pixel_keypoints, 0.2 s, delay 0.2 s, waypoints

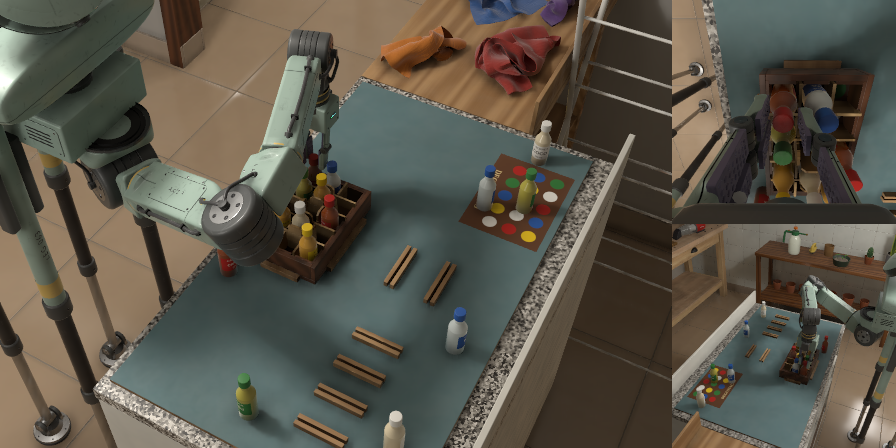R -42 -128 1664, 0 67 74, 87 36 -33, 27. Base. Camera 1273, 0 -67 -74

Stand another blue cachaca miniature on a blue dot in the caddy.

R477312487468380487489392487 B500500500
